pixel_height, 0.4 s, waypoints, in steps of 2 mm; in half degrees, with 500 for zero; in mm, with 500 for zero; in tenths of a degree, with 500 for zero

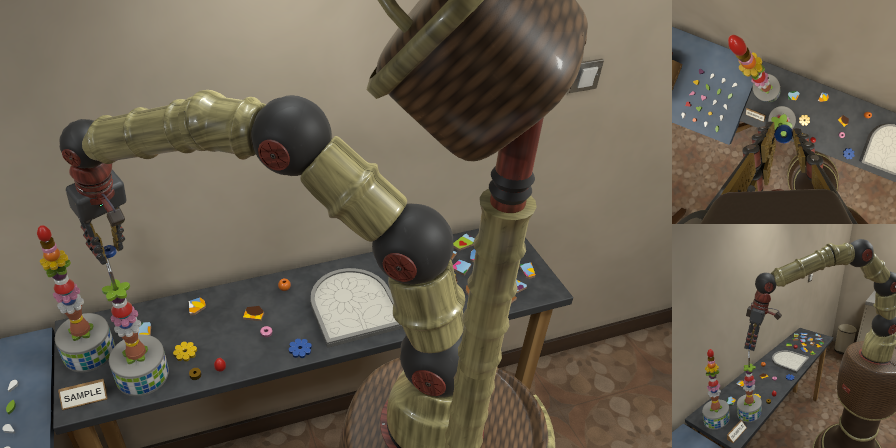R -464 894 1003, -13 98 16, 75 -1 66, 29. Base. Camera 2047, -1 64 77, 100 1 0

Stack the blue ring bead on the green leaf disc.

R102247576500497501490 B500500500
